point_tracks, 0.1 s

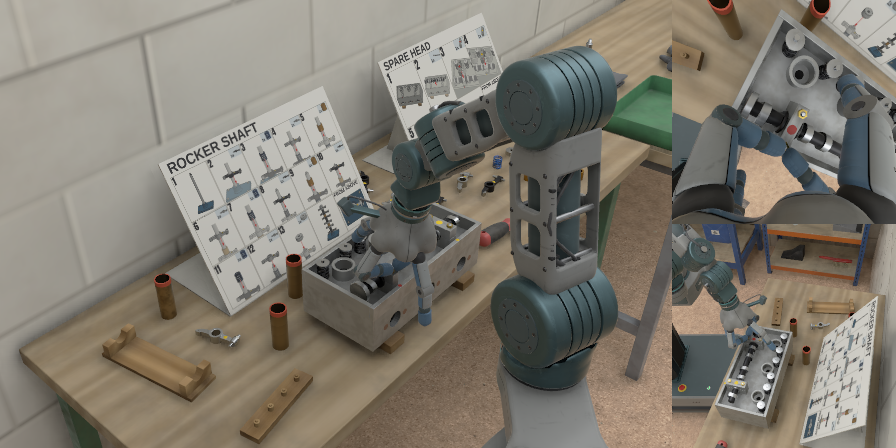R 91 86 1247, -13 67 73, 83 -32 45, 2, tips 0 -11 128, 98 0 155, 0 10 128, -97 0 155. Base. Camera 908, -1 -82 -57
0: (403.4, 226.5, 1.160)
1: (384.1, 276.6, 1.243)
2: (394.5, 272.0, 1.252)
3: (0.000, -0.011, 0.128)
4: (0.098, 0.000, 0.155)
5: (0.000, 0.010, 0.128)
6: (-0.097, 0.000, 0.155)
base: (0.000, 0.000, 0.000)

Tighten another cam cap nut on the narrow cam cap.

0: (403.4, 226.6, 1.160)
1: (384.4, 276.5, 1.243)
2: (394.0, 272.3, 1.252)
3: (0.000, -0.010, 0.127)
4: (0.097, 0.000, 0.155)
5: (0.000, 0.009, 0.126)
6: (-0.098, 0.000, 0.155)
